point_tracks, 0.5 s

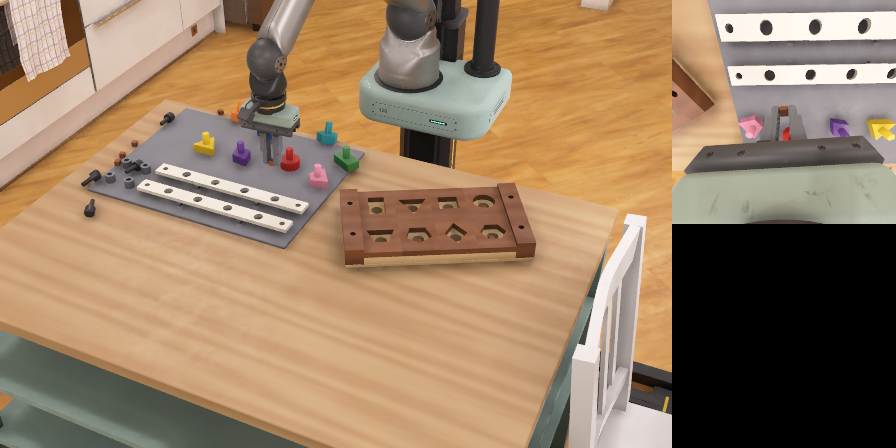R -131 -136 1852, 1 80 60, -93 -22 30, 12. Camera 1098, -1 -80 -60
0: (268.3, 105.6, 1.779)
1: (278.4, 158.3, 1.847)
2: (264.1, 155.3, 1.857)

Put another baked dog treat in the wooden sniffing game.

0: (322.2, 119.6, 1.733)
1: (330.5, 172.4, 1.803)
2: (316.3, 170.5, 1.809)
